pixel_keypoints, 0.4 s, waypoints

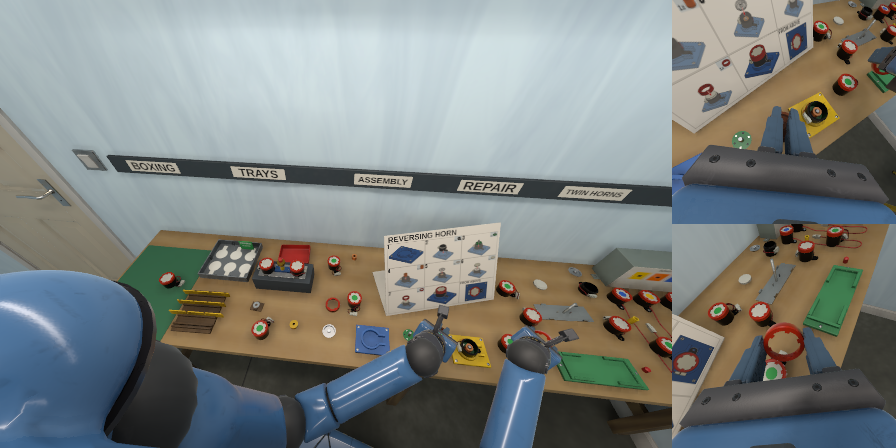R 595 340 711, 71 15 69, 48 61 -63, 52. L 311 312 719, 55 10 83, 71 46 -53, 11. Base. Head 20 44. Camera 1673, 0 -72 -70

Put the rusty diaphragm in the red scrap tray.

R695685500691658496713688504 L545650536558638549551633539
